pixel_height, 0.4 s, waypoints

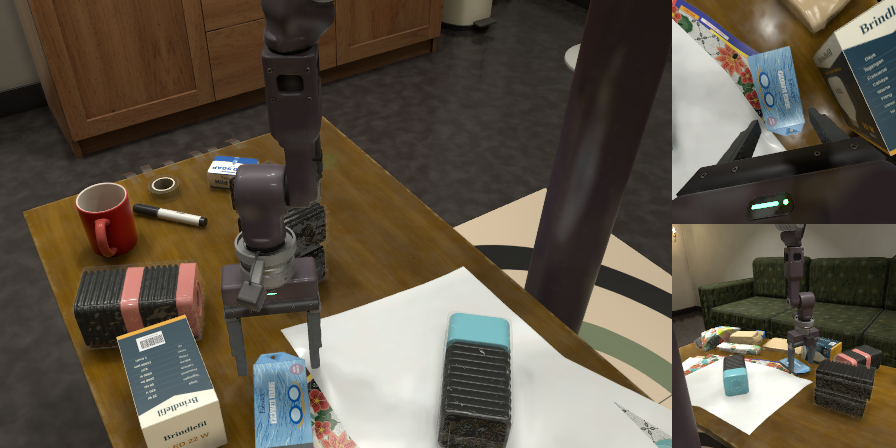R -86 683 553, 2 99 -10, -99 0 -12, 82. Camera 720, -1 64 77, 100 2 0

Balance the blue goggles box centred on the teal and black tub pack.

R278366022500500500497
